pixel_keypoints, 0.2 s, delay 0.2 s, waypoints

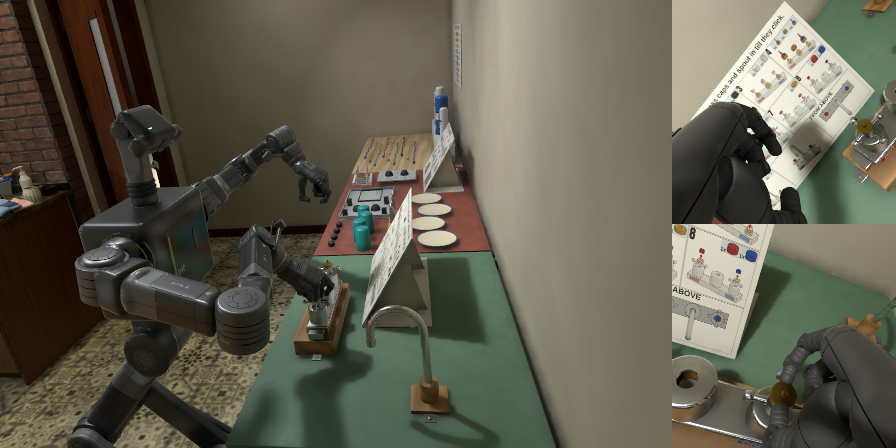R -52 189 1206, 19 77 61, 95 2 -32, 9, tips 18 30 107, 21 63 109, 6 45 62, -10 43 56, -22 41 51. L -61 -60 1420, 11 93 36, -87 -9 49, 19, tips 17 -23 107, 17 -71 108, 7 -43 74, -10 -40 66, -21 -39 60. Base. Camera 747, -11 -92 -36

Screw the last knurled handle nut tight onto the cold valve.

R469560501476609500483609503t502513493i500484491m500500500r500499500l500499500 L474412500475468498484470501t500500500i500500500m500500499r500500499l500500500 B500500500
